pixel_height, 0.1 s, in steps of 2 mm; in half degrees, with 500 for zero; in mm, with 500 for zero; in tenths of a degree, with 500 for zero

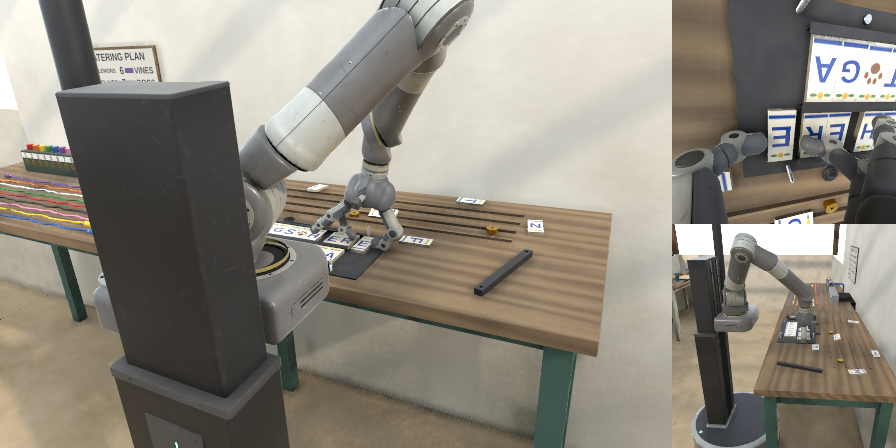R 32 507 1108, -18 98 10, -86 -20 46, 40, tips 0 -33 158, 30 116 164, 0 30 161, -30 112 167. Base. Camera 1382, -2 38 92, 100 6 0

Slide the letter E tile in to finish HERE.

R355240437500500500501t500500500i500508493m500501500r500510492 B500500500
